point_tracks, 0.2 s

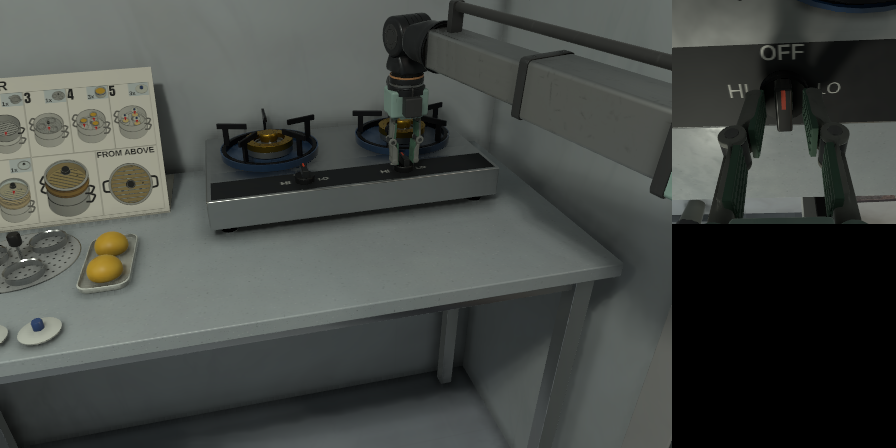R 134 -137 1071, 3 87 50, 98 -13 17, 28. Camera 531, -3 -87 -50
0: (405.1, 93.9, 1.011)
1: (391.3, 155.1, 1.067)
2: (414.5, 152.4, 1.075)

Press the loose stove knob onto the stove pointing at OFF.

0: (406.5, 76.7, 0.991)
1: (392.4, 140.0, 1.047)
2: (416.0, 137.4, 1.055)
